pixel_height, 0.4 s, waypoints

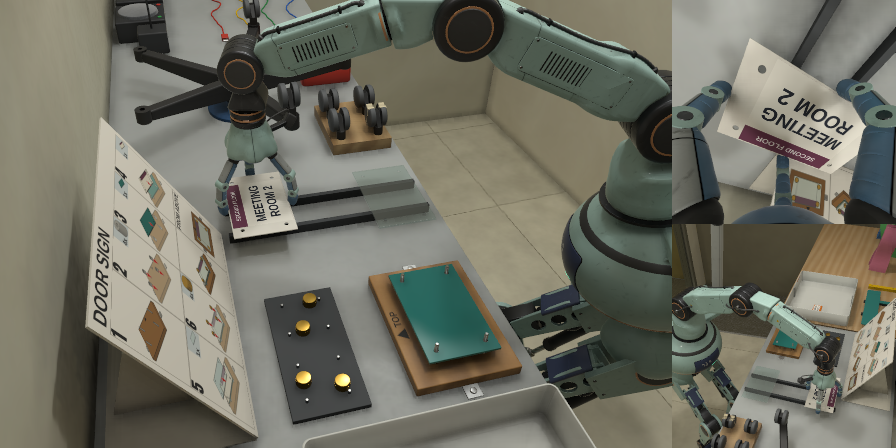R -141 670 904, 1 100 0, 25 0 -97, 122, tips 0 -69 148, 61 33 147, -61 33 147. Base. Camera 724, 1 64 77, 100 -1 0

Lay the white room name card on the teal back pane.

R294201080500499500486t500502500i492498501m509498501 B499500500
